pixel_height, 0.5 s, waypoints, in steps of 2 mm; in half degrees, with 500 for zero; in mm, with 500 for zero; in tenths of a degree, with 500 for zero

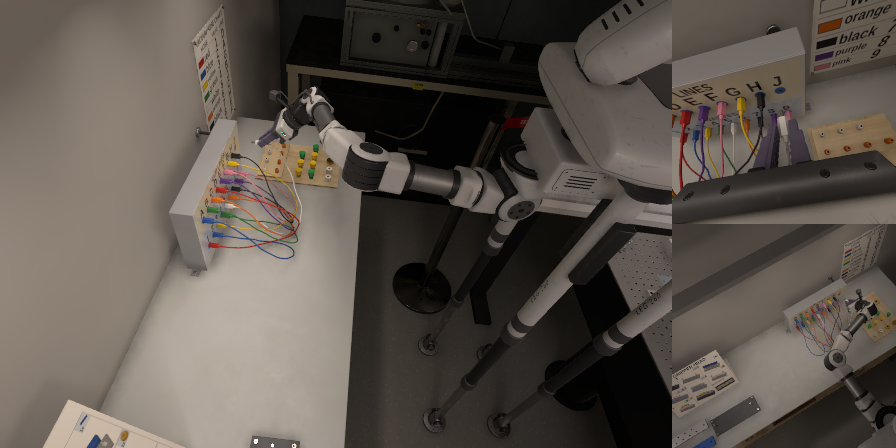R -164 755 1021, -71 70 5, 8 1 100, 15. Base. Camera 1760, 6 74 67, 100 -9 0

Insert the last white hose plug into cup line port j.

R249146487500500500485 B500500500
